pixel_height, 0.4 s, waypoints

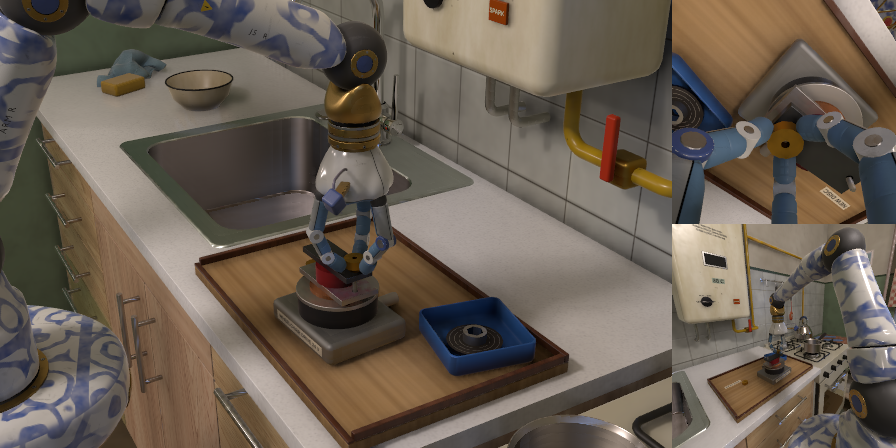R 14 523 970, 0 100 0, -70 0 71, 21, tips 0 -17 146, 17 9 146, -15 9 146. Base. Camera 660, -1 44 90, 100 2 0

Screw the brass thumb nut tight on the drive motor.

R354256139500605500485t500512495i484492492m517490491 B500500500
